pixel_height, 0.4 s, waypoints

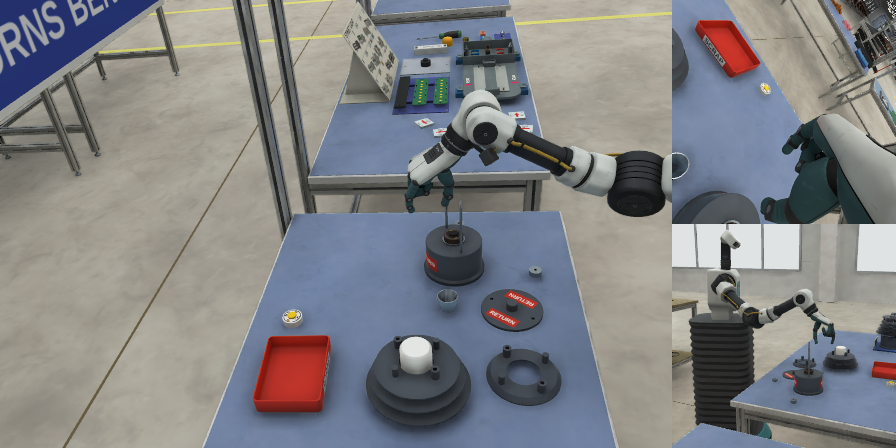R 110 702 1084, -3 99 17, -99 0 -17, 37, tips 15 11 124, 15 82 126, 6 43 74, -10 40 66, -21 39 59. Base. Camera 923, -7 56 83, 99 12 0

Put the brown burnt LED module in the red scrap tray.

R447175251500500500500t500499500i500501500m500501499r500500500l500500500 B500500500
